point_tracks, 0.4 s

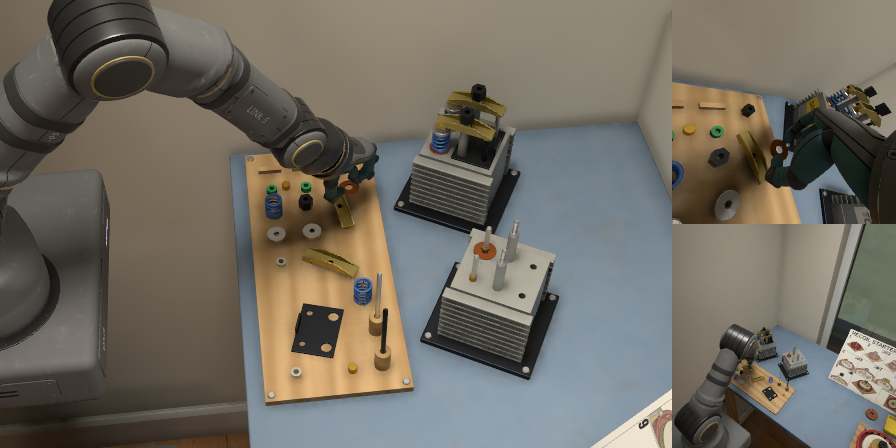R 19 -45 1373, 0 64 77, 73 -53 44, 12, tips 14 21 91, 14 56 92, 5 37 55. Base. Camera 1071, 0 -64 -77
0: (350.7, 123.2, 1.280)
1: (340.8, 194.8, 1.366)
2: (358.6, 182.2, 1.380)
3: (0.014, 0.021, 0.091)
4: (0.014, 0.056, 0.092)
5: (0.005, 0.037, 0.055)
base: (0.000, 0.000, 0.000)

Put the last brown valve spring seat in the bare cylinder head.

0: (405.0, 149.1, 1.202)
1: (393.4, 219.6, 1.291)
2: (407.2, 213.5, 1.297)
3: (0.014, 0.024, 0.089)
4: (0.015, 0.051, 0.090)
5: (0.005, 0.037, 0.054)
